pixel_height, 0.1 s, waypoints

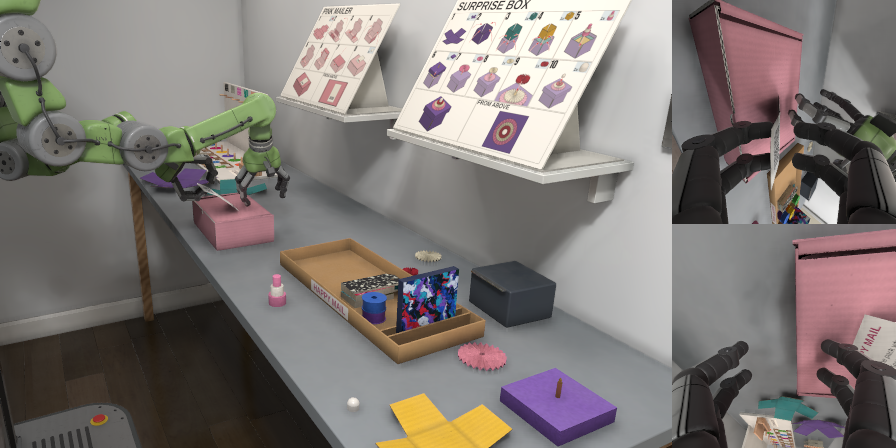R -191 433 1494, -3 93 36, -91 12 -40, 80, tips 19 -47 147, 18 49 146, -18 47 146, -18 -47 147. L -318 398 1431, 75 61 26, 55 -79 27, 18, tips 19 17 131, 18 -17 130, -18 -17 129, -18 17 130. Base. Camera 533, 0 33 95, 100 -1 0

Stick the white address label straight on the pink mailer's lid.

R262195095500499500497t500501500i500496501m500501500r500500500 L209186134500500500499t500499499i500500499m500501500r500500500 B500500500
